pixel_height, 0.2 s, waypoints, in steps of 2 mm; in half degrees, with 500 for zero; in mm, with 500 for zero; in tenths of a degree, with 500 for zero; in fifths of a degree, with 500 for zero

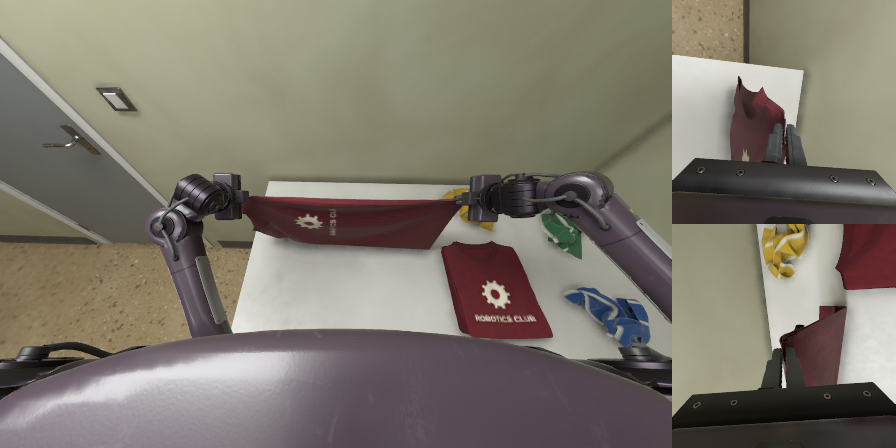R 360 503 403, 0 79 61, -1 61 -79, 5. L -265 505 412, 1 79 62, 1 -62 79, 4. Base. Head 0 57. Camera 1635, 0 84 54, 100 0 0

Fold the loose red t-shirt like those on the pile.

R460207557496500500502 L244205556496500500502 B500500500
